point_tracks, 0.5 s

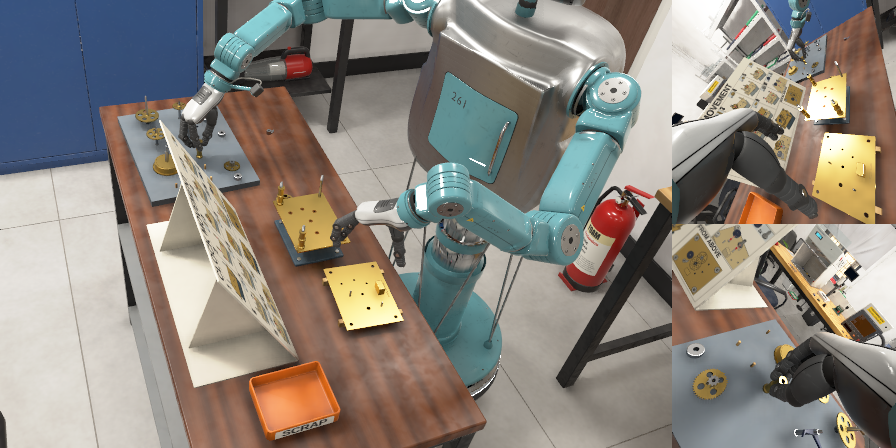R -315 -188 1593, -12 72 68, -73 40 -56, 5, tips 15 36 124, 25 54 126, 7 58 125. L 61 45 1229, -12 73 68, 91 35 -21, 96, tips 15 12 123, 21 -106 124, 4 -106 125. Base. Camera 1892, 12 -72 -68
0: (198.4, 97.9, 1.511)
1: (203.5, 139.9, 1.600)
2: (194.5, 143.5, 1.586)
3: (0.015, 0.036, 0.124)
4: (0.025, 0.054, 0.126)
5: (0.007, 0.058, 0.125)
10: (380.5, 197.8, 1.147)
11: (399.5, 259.8, 1.217)
12: (339.5, 236.7, 1.241)
13: (0.015, 0.012, 0.123)
14: (0.021, -0.106, 0.124)
15: (0.004, -0.106, 0.125)
base: (0.000, 0.000, 0.000)

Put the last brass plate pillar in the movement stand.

0: (198.3, 91.5, 1.500)
1: (202.6, 134.5, 1.587)
2: (195.4, 137.4, 1.576)
3: (0.016, 0.044, 0.122)
4: (0.023, 0.048, 0.124)
5: (0.006, 0.054, 0.123)
